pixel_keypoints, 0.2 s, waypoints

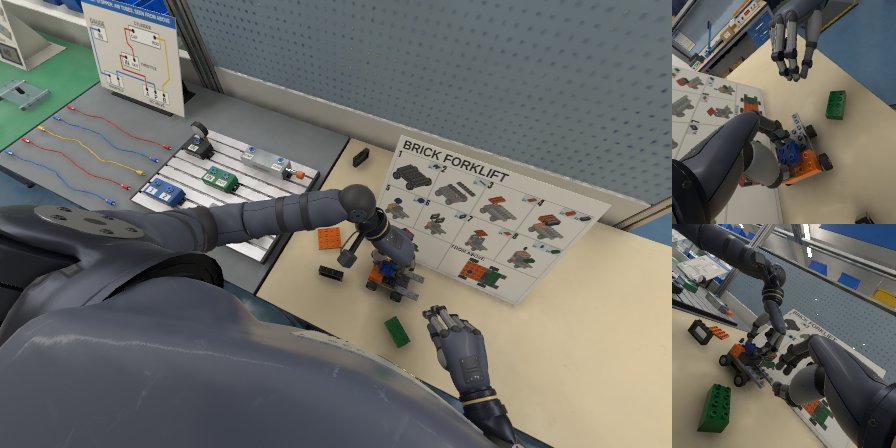R 200 205 556, -11 -23 97, -13 -96 -24, 16, tips 15 31 124, 24 63 125, 6 63 126, -9 40 66, -21 39 60. L 128 105 641, -1 50 87, -93 -32 17, 25, tips 14 -23 124, 25 -63 126, 6 -65 125, -10 -43 56, -22 -42 51. Base. Head 25 62. Camera 1493, 0 -47 -88

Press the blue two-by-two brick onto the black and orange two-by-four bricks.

R628707500594656500593633500t500500500i500500500m500500500r500500500l500500500 L561534513544561509556568513t504467489i496520493m499511496r500500500l500500500 B500500499 E499500
